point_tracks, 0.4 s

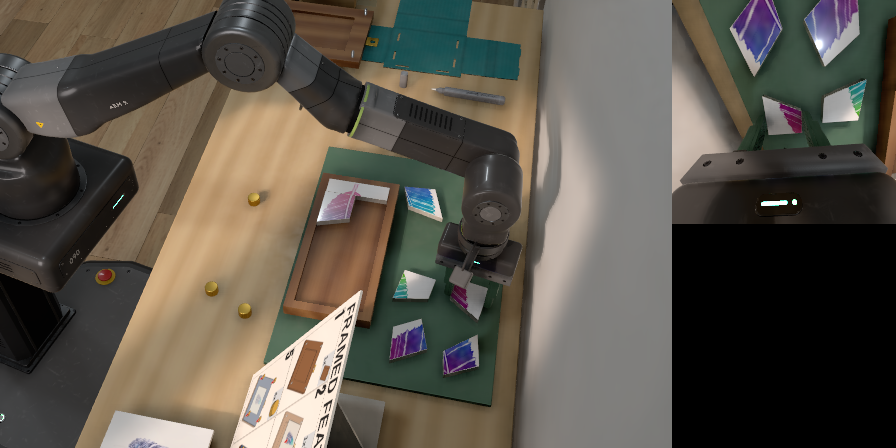R 203 104 1226, -1 64 77, -93 -29 23, 51. Base. Camera 1039, 0 -63 -77
0: (479.9, 242.1, 1.133)
1: (491.1, 298.5, 1.218)
2: (446.0, 284.2, 1.234)
base: (0.000, 0.000, 0.000)

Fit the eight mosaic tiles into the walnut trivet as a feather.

0: (479.9, 234.7, 1.122)
1: (490.0, 291.2, 1.207)
2: (447.7, 278.0, 1.222)
